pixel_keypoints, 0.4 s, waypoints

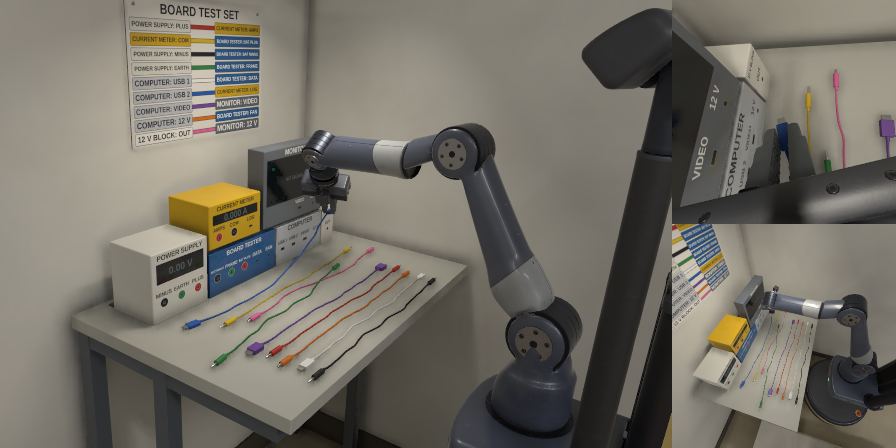R -17 -41 1449, 7 55 83, 97 16 -18, 11. Base. Camera 569, 6 -95 -32

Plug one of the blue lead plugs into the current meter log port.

R496397472485445469493447474
